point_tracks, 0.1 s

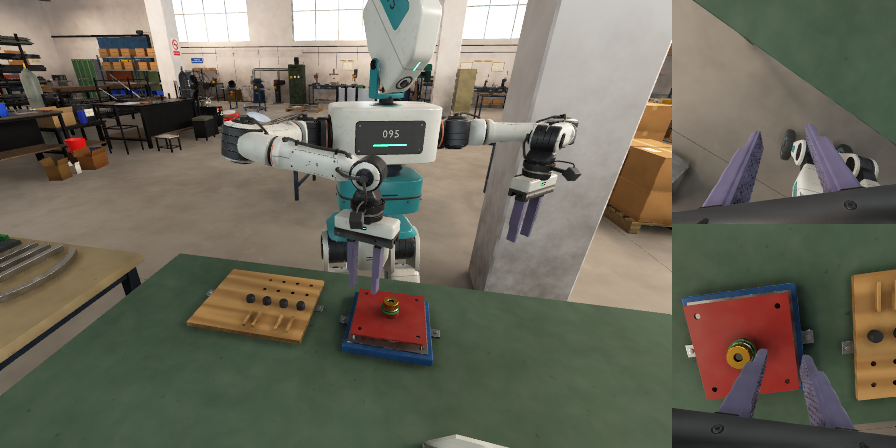R 63 136 726, 0 91 42, -89 -20 42, 42. L 505 28 882, -1 90 43, -85 22 -47, 54. Base. Camera 539, 1 -90 -43
0: (365.1, 235.9, 0.676)
1: (375.7, 286.7, 0.713)
2: (350.6, 279.3, 0.739)
10: (529.8, 192.0, 0.830)
11: (510.1, 236.3, 0.864)
12: (525.8, 230.0, 0.899)
base: (0.000, 0.000, 0.000)

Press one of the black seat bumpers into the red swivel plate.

0: (343.4, 239.0, 0.692)
1: (354.7, 288.4, 0.730)
2: (330.8, 281.0, 0.756)
10: (529.8, 191.8, 0.830)
11: (510.2, 236.2, 0.864)
12: (525.9, 229.9, 0.899)
